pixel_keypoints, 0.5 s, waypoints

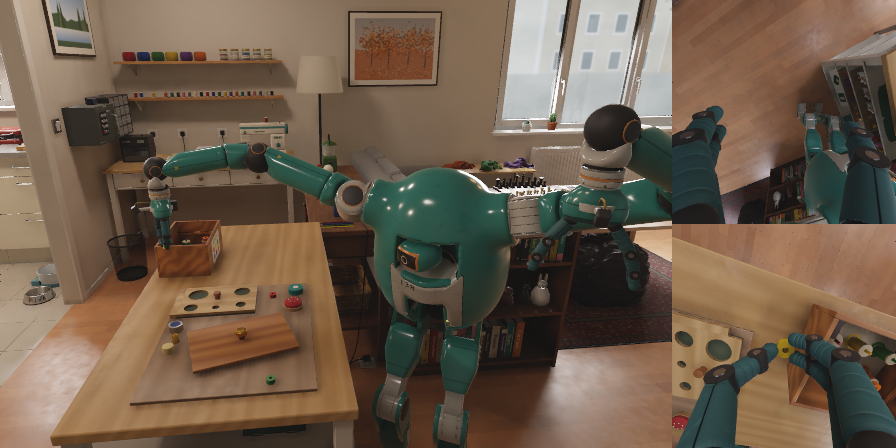R -529 58 1362, -1 94 35, -45 -32 83, 10, tips 0 -15 145, 12 12 147, -12 13 146. L 412 78 732, 1 94 34, -91 -14 40, 126, tips 0 75 145, 12 -74 147, -12 -74 147. Base. Camera 662, -1 -94 -34

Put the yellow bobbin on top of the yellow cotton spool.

R326469508331525511330522505t500509497i500492497m500492497 L757466500 B500500500
